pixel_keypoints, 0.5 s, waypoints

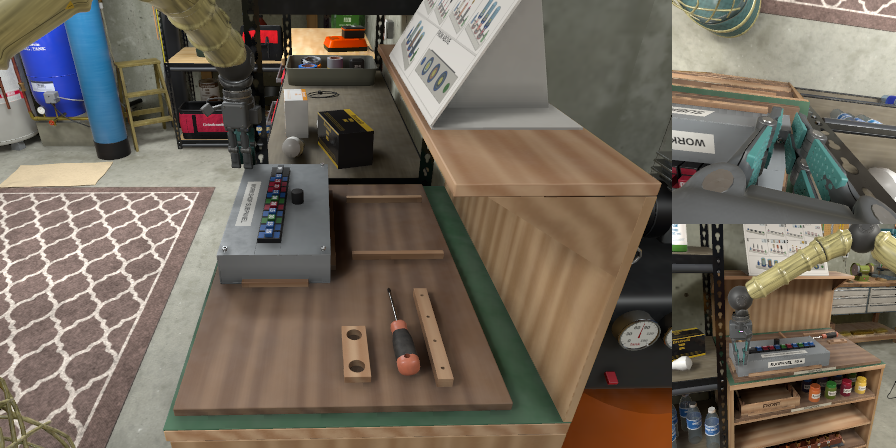R -224 -157 1183, -1 87 50, 14 -49 86, 15. Camera 558, 1 -86 -50

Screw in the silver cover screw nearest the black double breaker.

R403331495407408493407399498
